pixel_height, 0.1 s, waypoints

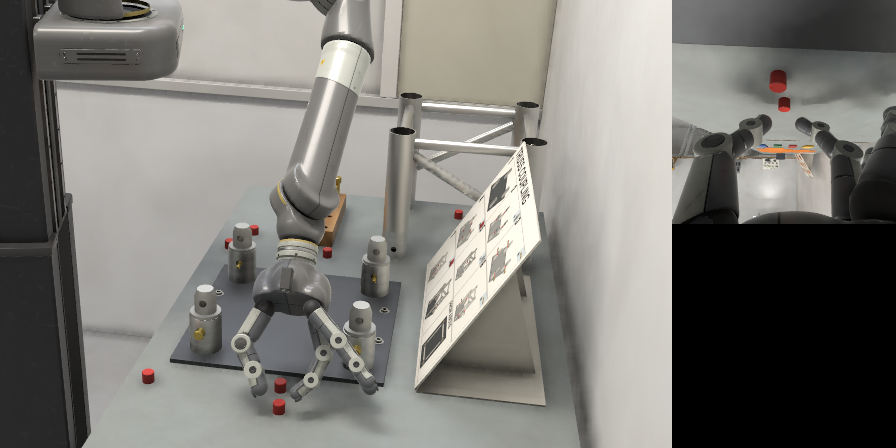R -50 730 1083, -8 75 -66, 99 -2 -15, 31, tips 0 -29 176, 30 124 157, 0 26 178, -30 125 157. Base. Camera 775, 2 41 91, 100 -4 0

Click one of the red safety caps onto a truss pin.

R279390032500500500501t500500500i500500500m500501500r500501499 B501500500
